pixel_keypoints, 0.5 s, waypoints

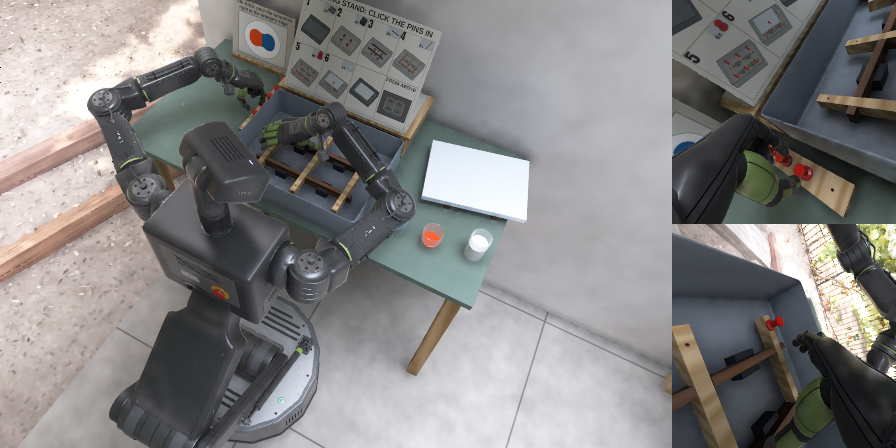R -137 -225 1491, -11 24 97, -99 -3 -10, 96, tips 15 -33 110, 21 126 110, 4 126 112, -13 128 107, -30 122 87. L -259 -379 1585, -1 52 85, -89 39 -25, 16, tips 15 -25 124, 16 -68 125, 6 -44 75, -10 -40 66, -21 -39 60. Base. Camera 2002, 6 -55 -84

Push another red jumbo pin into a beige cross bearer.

R454361500t500500501i500499500m500499500r500500500l500501499 L413289520411335518425328519t500500500i500501500m499500500r500500500l499500499 B500500500
